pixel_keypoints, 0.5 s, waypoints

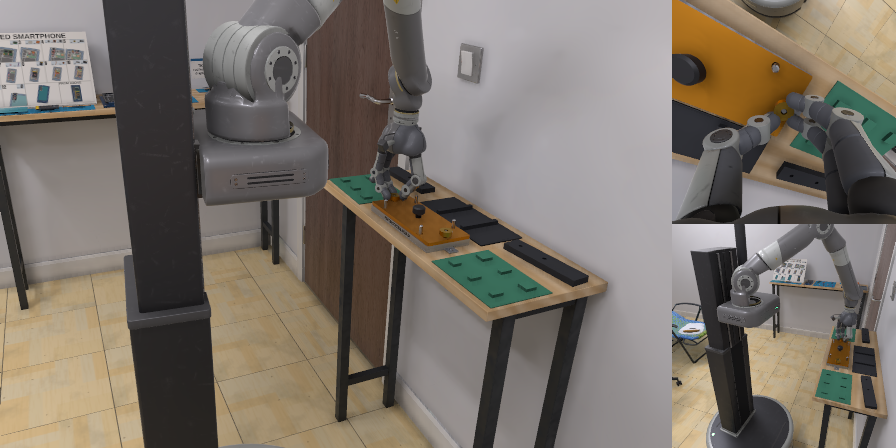R 155 -84 1514, -6 90 43, -76 -32 57, 8, tips 0 -17 174, 30 11 177, 0 14 177, -30 100 175. Base. Camera 1427, 3 -91 -40

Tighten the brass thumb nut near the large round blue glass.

R567381496563453496561448497t500527486i500480490m500480491r500500500 B500500500
